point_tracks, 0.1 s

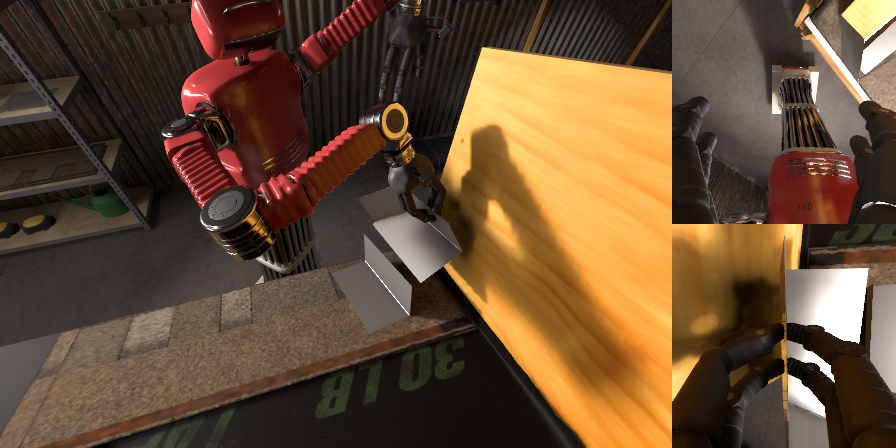R 216 -27 699, 53 71 46, -81 58 4, 0, tips 18 -5 145, 18 6 146, -18 6 145, -18 -5 145. L 162 -347 746, 2 65 76, -50 67 -55, 126, tips 18 74 147, 18 -74 147, -18 -74 147, -18 74 147. Camera 1852, -2 -65 -76
0: (407.0, 169.7, 0.644)
1: (432.6, 208.6, 0.699)
2: (425.4, 213.6, 0.700)
3: (0.018, -0.005, 0.145)
4: (0.018, 0.006, 0.146)
5: (-0.018, 0.006, 0.145)
6: (-0.018, -0.005, 0.145)
10: (408.9, 25.8, 0.655)
11: (389.0, 94.5, 0.706)
12: (411.5, 69.9, 0.787)
13: (0.018, 0.074, 0.147)
14: (0.018, -0.074, 0.147)
15: (-0.018, -0.074, 0.147)
16: (-0.018, 0.074, 0.147)

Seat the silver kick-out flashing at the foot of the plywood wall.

0: (410.8, 184.6, 0.669)
1: (436.7, 219.8, 0.723)
2: (429.8, 225.0, 0.724)
3: (0.018, 0.019, 0.130)
4: (0.018, -0.027, 0.121)
5: (-0.018, -0.027, 0.123)
6: (-0.018, 0.028, 0.122)
10: (408.7, 25.8, 0.654)
11: (388.9, 94.6, 0.706)
12: (411.4, 70.0, 0.786)
